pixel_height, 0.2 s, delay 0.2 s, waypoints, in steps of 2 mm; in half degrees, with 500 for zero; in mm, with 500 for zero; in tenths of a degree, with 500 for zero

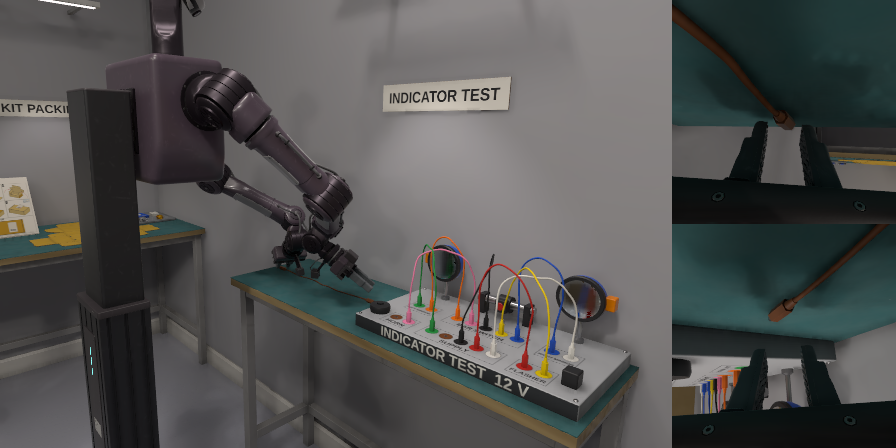R 103 461 1316, 77 62 -17, 21 0 98, 29. L -185 493 1627, -31 61 73, -92 0 -40, 28. Base. Camera 1316, 0 21 98, 100 -1 0

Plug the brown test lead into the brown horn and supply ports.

R368284428 L282266406500501499500 B500500500
